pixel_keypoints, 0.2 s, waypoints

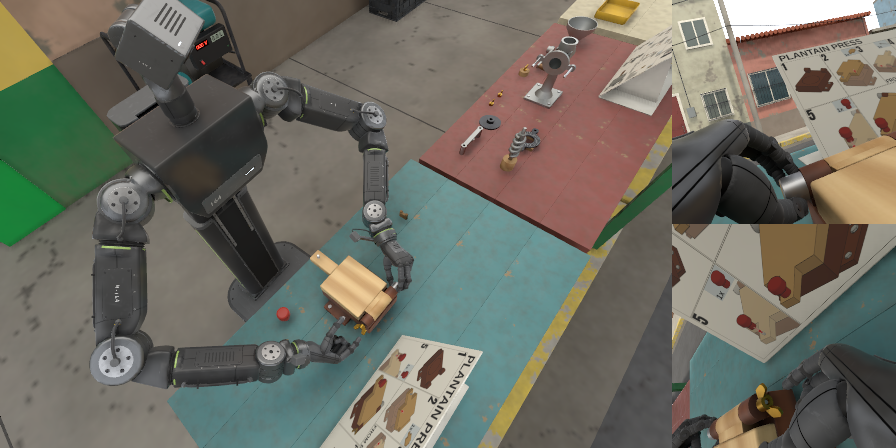R 32 266 833, 67 -66 34, 59 75 30, 41, tips 13 3 106, 13 76 106, 5 37 62, -8 34 56, -18 33 50. L 161 163 893, 6 97 22, -57 -15 81, 17, tips 14 -23 104, 21 -53 105, 7 -53 105, -9 -36 47, -18 -35 43. Base. Camera 923, -9 -54 -84

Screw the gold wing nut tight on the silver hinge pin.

R478716501506646502519668500t500499499i500500499m500500501r500500500l500500500 L558526499555589493561592506t505469486i497515494m498515493r500500500l500500500 B500500500
